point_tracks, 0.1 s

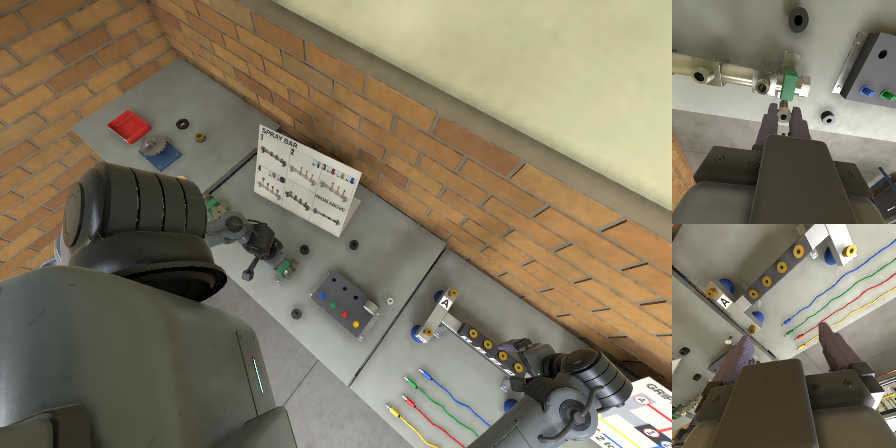R 429 338 654, 0 40 91, 38 85 -37, 94. L -201 125 919, 0 41 91, 77 58 -26, 20. Base. Camera 1046, 0 -40 -91
0: (554.9, 371.5, 0.544)
1: (503.1, 342.8, 0.675)
2: (533.7, 393.3, 0.633)
10: (265.7, 249.4, 0.810)
11: (278.4, 264.7, 0.914)
12: (269.8, 257.4, 0.925)
base: (0.000, 0.000, 0.000)

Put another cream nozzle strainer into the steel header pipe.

0: (554.7, 371.3, 0.544)
1: (503.1, 342.7, 0.675)
2: (533.6, 393.2, 0.633)
10: (252.0, 234.9, 0.816)
11: (265.0, 250.8, 0.922)
12: (258.7, 245.5, 0.930)
